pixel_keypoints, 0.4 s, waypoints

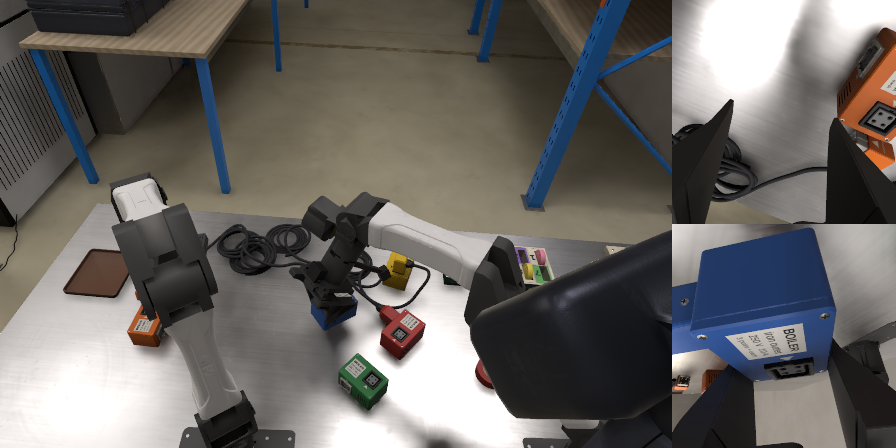R -25 174 906, -48 81 34, 55 58 -60, 55. L -306 145 904, 17 64 75, -98 15 9, 75. Camera 817, 2 -73 -68

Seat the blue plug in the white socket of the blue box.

R513573518478623519495657528 L299560516297615507341619508
